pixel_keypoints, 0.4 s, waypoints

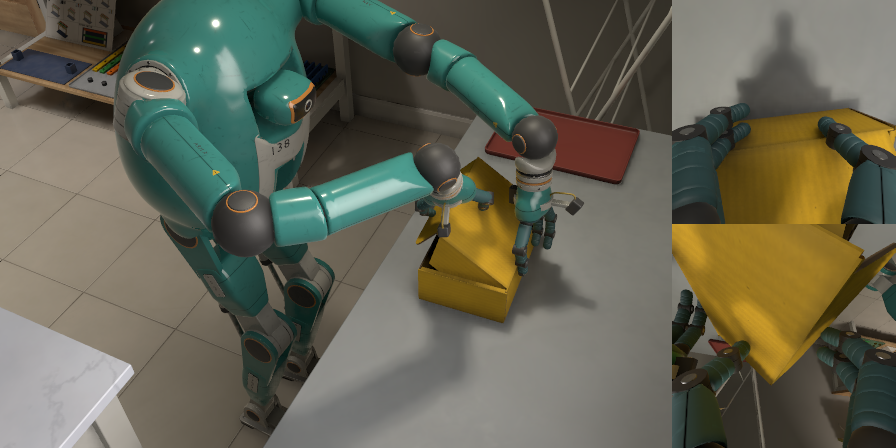R 217 -33 1314, 29 22 93, -96 1 29, 73, tips 0 -45 146, 12 46 147, -12 43 147. L 355 53 1323, 13 83 54, -56 52 -65, 72, tips 0 45 145, 12 -44 147, -12 -44 147. Base. Camera 1835, -8 -73 -68

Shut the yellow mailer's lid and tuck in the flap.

R611461507651486502603491505t500500500i500495500m500499500 L695458500683565498704521501t500501500i500500500m500501500 B500500500
